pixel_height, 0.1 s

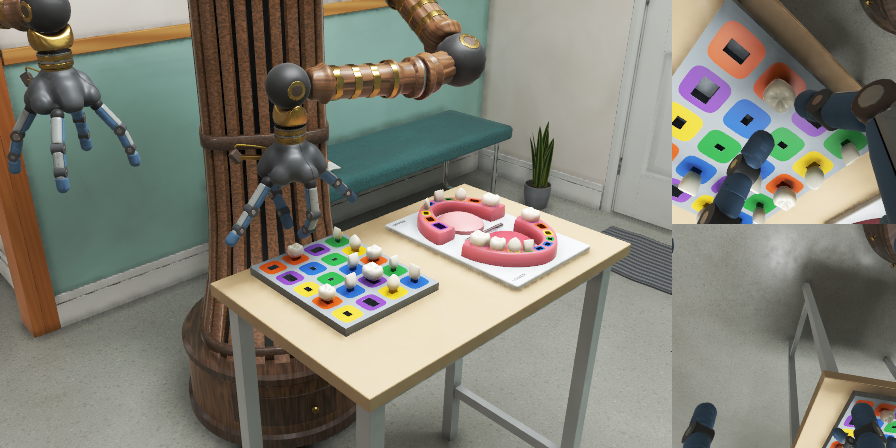R -505 458 1247, 0 100 0, 99 0 13, 195, tips 0 -110 179, 109 0 179, 0 109 179, -109 0 179. L -91 599 1246, 0 100 1, -62 -1 78, 31, tips 0 25 179, 145 0 158, 0 -25 178, -146 0 157. Base. Camera 689, -1 43 90, 100 2 0

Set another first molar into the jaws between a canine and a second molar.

R074161231500500500500 L293229081498496500500t500500500i500500499m500500500r500500500 B500500500
